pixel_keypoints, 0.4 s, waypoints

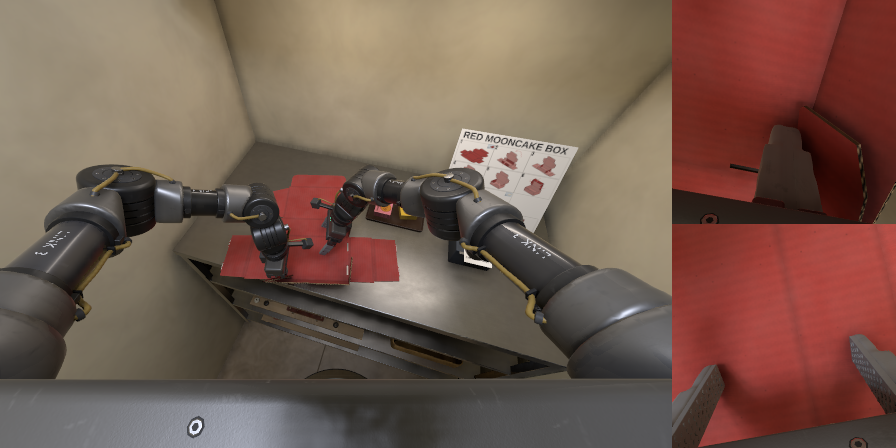R -38 46 859, -41 52 75, 3 -81 58, 96. L -157 141 782, 0 58 81, -3 81 -58, 0. Base. Head 0 54. Camera 1592, 0 -58 -81

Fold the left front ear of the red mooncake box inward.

R503495514488549506489502515 L418515536427551531429542531 B500500500 E501499
